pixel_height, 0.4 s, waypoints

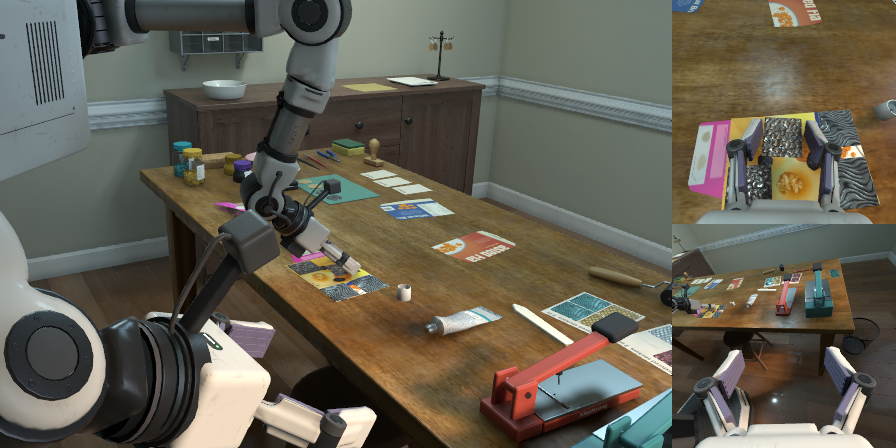R -11 266 399, 61 43 66, 67 16 -72, 96. L 27 493 1132, 65 68 33, 46 -1 -89, 57. Camera 510, 1 35 94, 100 -2 0

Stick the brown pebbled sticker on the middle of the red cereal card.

R311379244500500500500 L343263012499500502484
